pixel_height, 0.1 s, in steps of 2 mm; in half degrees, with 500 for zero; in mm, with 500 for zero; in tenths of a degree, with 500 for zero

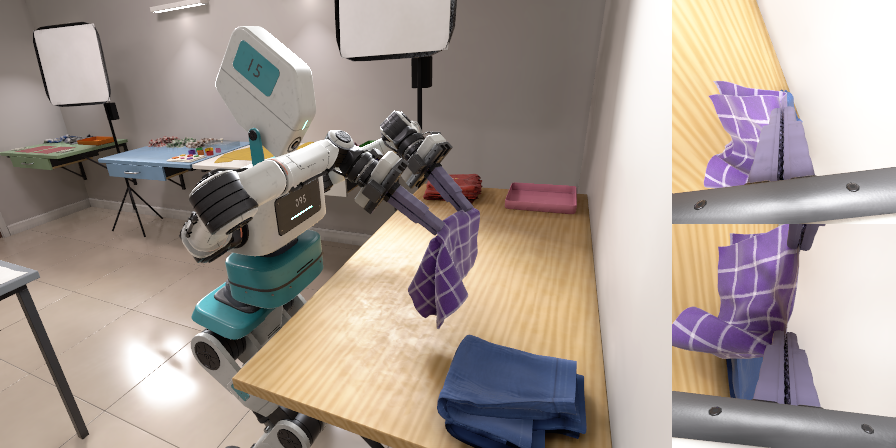R 174 336 770, 73 60 -33, 45 -78 -44, 2. L 255 334 854, 48 62 -62, 44 -79 -43, 2. Base. Camera 1369, -3 38 92, 100 8 0

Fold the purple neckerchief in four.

R435225517500500500501 L463206518500500500501 B497500505
